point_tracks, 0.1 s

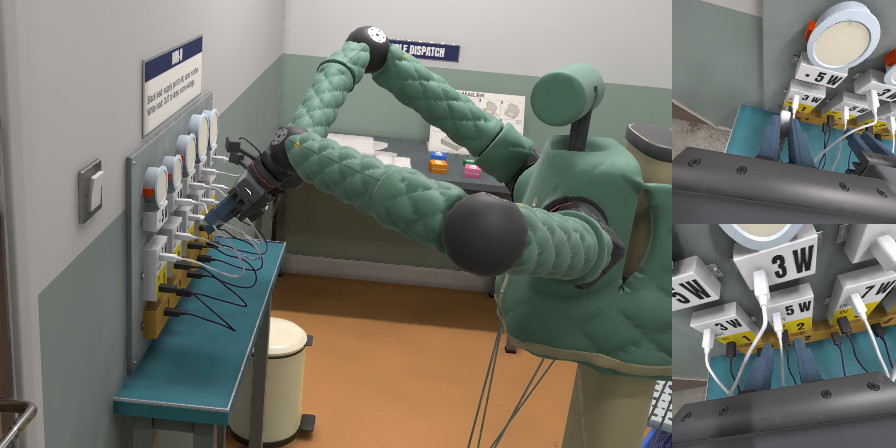R -267 3 1711, -79 56 23, 6 -31 95, 28. L -237 -14 1533, -76 60 25, 6 -32 95, 12. Base. Camera 1591, 8 -94 -33
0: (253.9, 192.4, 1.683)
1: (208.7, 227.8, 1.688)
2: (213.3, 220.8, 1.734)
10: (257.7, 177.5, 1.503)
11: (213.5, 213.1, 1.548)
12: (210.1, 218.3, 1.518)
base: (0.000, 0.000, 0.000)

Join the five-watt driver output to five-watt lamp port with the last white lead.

0: (280.5, 185.7, 1.687)
1: (235.4, 221.2, 1.692)
2: (239.3, 214.3, 1.738)
10: (248.2, 177.5, 1.525)
11: (204.3, 213.3, 1.565)
12: (202.1, 216.6, 1.546)
